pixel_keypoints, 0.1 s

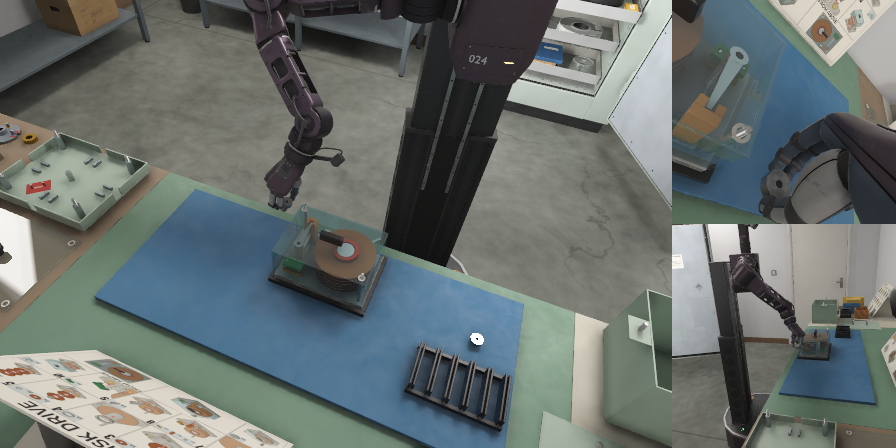R -113 -50 978, -8 50 86, -67 62 -42, 19, tips 12 21 104, 20 52 106, 5 53 105, -8 35 48, -18 35 44. Base. Camera 799, 5 -67 -74

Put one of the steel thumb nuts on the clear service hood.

R452420475455454480449468487t501510498i499494499m500497499r500500500l500500500 B500500500
